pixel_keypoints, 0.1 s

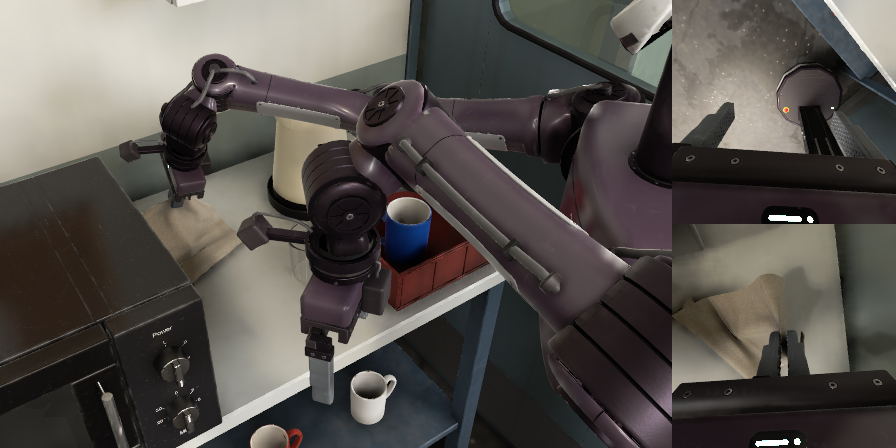R -281 -46 1232, -28 52 80, -37 -83 41, 7. L 6 130 741, 0 77 64, 32 -60 73, 110. Camera 866, 1 -77 -64

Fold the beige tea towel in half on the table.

R347397500341466501338451499 L506557500
